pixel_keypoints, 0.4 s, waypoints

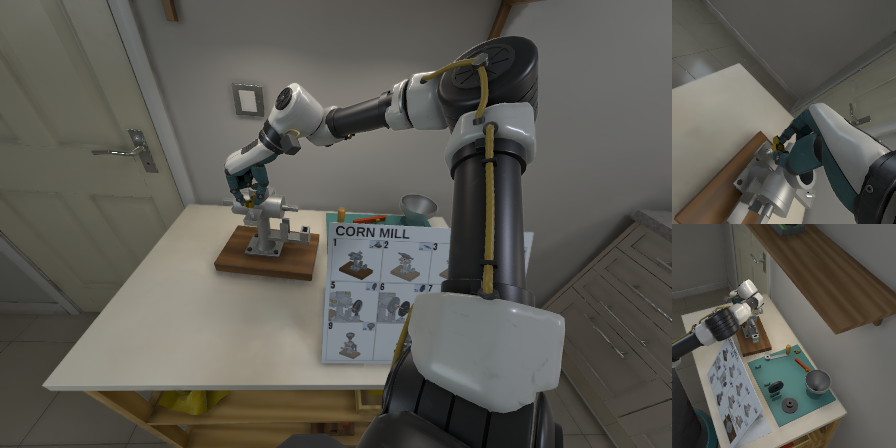R -198 -54 540, -14 76 63, -97 3 -25, 6, tips 15 30 124, 16 57 126, 6 45 63, -10 43 56, -22 42 51. Base. Head -52 34. Camera 549, 8 -78 -62

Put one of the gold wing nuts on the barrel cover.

R409394513417468508408467513t501511497i502487496m500500500r500499500l501499501 B500500500
